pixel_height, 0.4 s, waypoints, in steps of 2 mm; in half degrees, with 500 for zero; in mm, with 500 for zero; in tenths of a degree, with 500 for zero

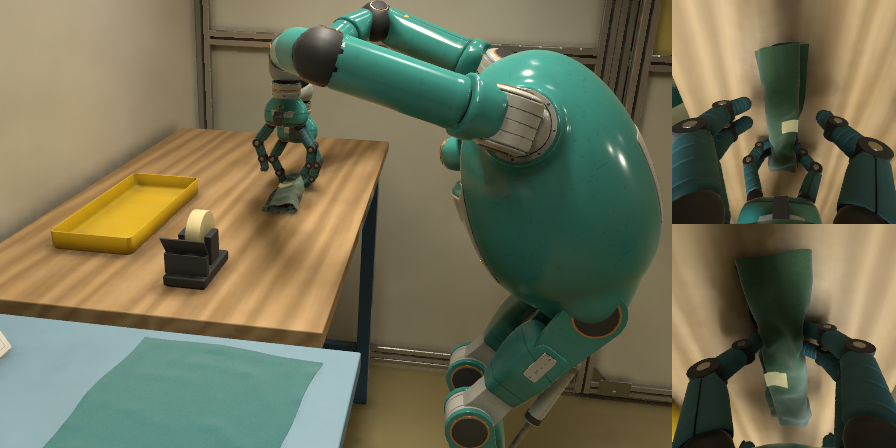R -75 482 1536, -1 100 -1, 98 0 -18, 37, tips 0 -31 146, 12 24 147, -12 23 145. L -93 423 1435, -1 100 0, -98 -1 19, 70, tips 0 44 146, 12 -43 146, -12 -43 146. Base. Camera 1364, 1 36 93, 100 -3 0

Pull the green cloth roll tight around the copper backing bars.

R295179440501500500515t500494500i500512500m500513501 L284165470500500500480t500490500i500508500m500508500
